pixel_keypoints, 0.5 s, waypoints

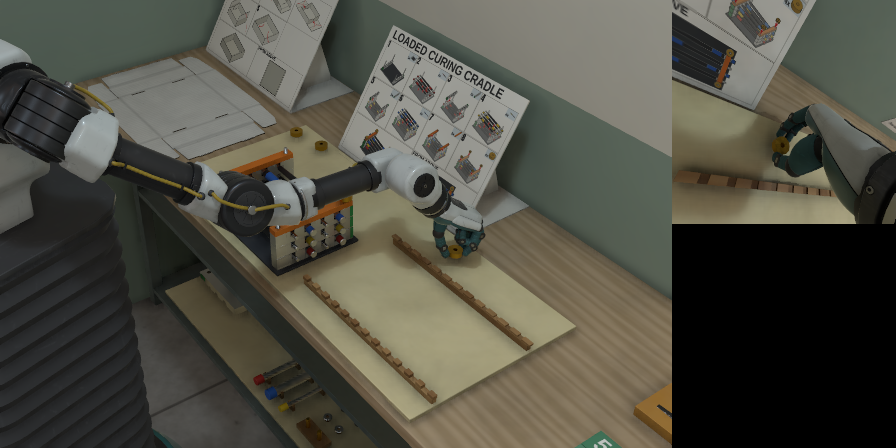R 226 48 1791, 0 81 59, 93 -21 29, 23, tips 15 29 124, 24 66 125, 6 66 125, -10 41 58, -21 40 52. Base. Camera 1138, 0 -81 -59

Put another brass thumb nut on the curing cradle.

R600402468592488469603479470t501512497i499493498m500494498r500501499l500500499 B500500500
